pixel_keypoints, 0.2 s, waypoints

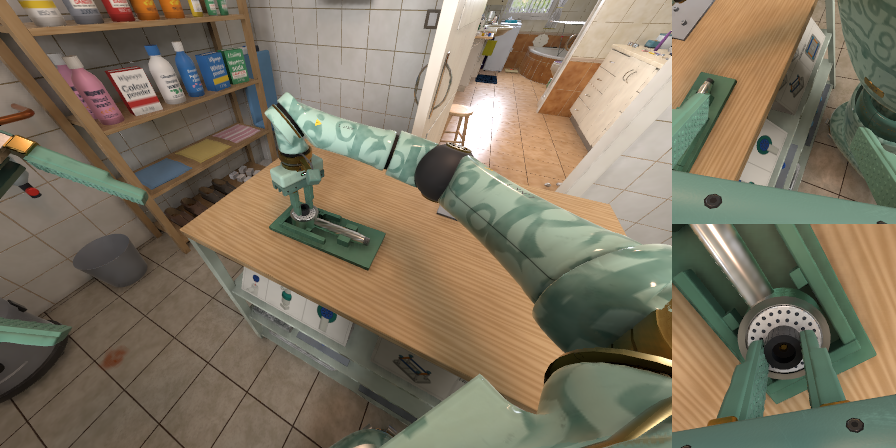R -82 -43 563, 2 72 70, -73 49 -48, 26. L -205 27 188, 80 38 47, -23 91 -34, 110. Base. Camera 432, 0 -70 -71

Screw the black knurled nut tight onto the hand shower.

R460410503476466508457482495 L081452501 B500500500
